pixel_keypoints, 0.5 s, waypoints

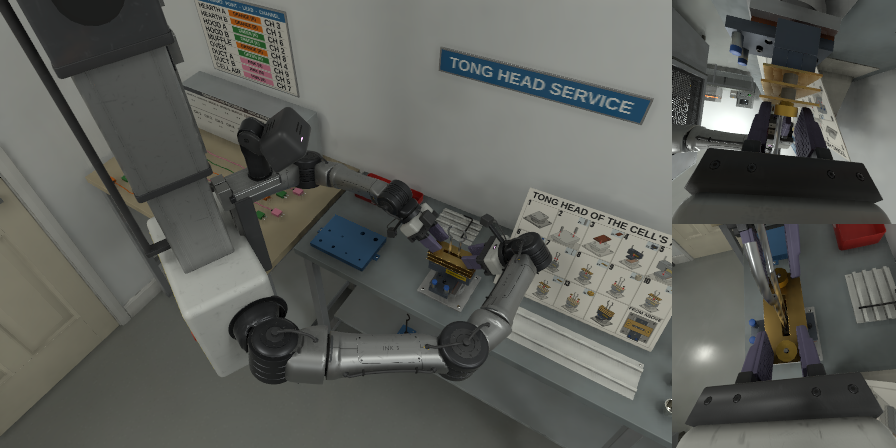R 361 88 1294, -60 12 79, 56 -65 52, 32. L 280 49 1338, 70 70 12, 56 -65 52, 32. Base. Camera 1215, -8 -67 -74

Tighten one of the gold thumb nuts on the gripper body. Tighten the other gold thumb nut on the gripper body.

R676527517633559498634536502 L567492484601515502600536497 B500500500
